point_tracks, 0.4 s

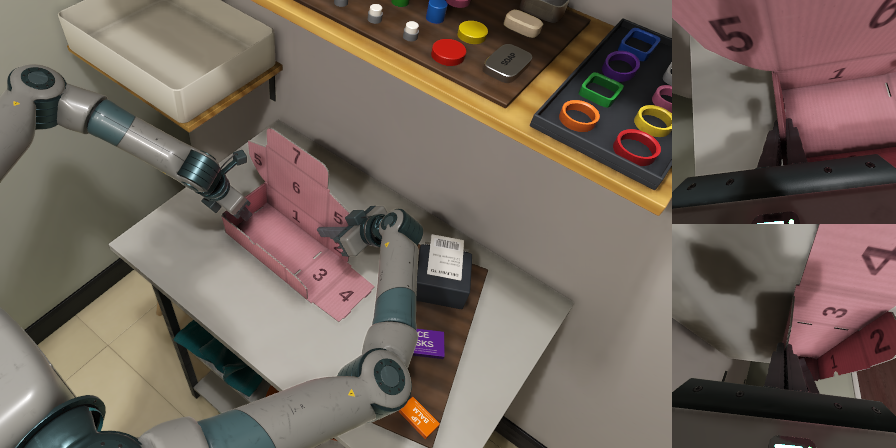R -26 15 1362, -61 1 80, -65 57 -50, 3. L -228 -27 1426, 22 32 92, 75 56 -37, 8. Base. Camera 1142, 6 -62 -78
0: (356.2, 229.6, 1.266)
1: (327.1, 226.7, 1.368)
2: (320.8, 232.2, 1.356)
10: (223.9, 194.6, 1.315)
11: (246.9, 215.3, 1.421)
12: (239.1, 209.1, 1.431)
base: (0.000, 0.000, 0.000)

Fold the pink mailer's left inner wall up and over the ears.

0: (355.3, 229.6, 1.269)
1: (331.9, 222.6, 1.380)
2: (314.6, 237.9, 1.349)
10: (225.6, 195.7, 1.316)
11: (246.5, 214.7, 1.425)
12: (240.8, 210.1, 1.432)
base: (0.000, 0.000, -0.001)
